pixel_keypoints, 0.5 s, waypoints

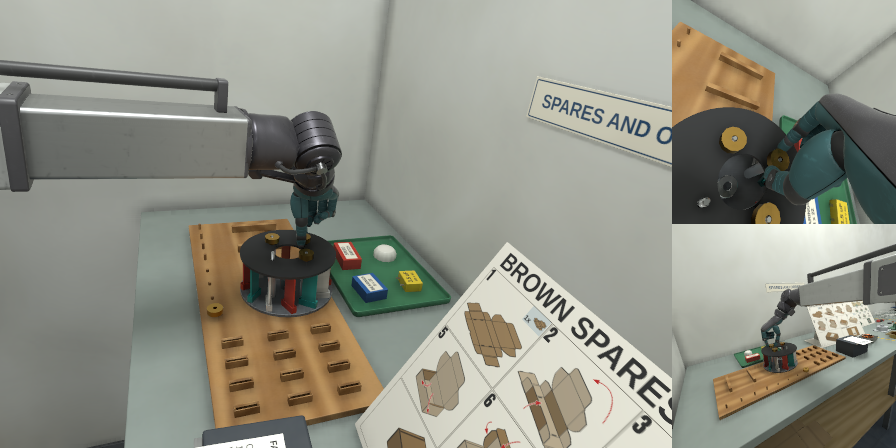R -59 19 812, -9 90 43, 4 -43 90, 6, tips 17 29 122, 15 65 122, 6 36 85, -9 31 77, -18 32 68. Base. Camera 1335, 9 -90 -43

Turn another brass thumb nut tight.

R472422499462516507471513492t500513496i502490498m500497492r500498493l502499492 B500500500
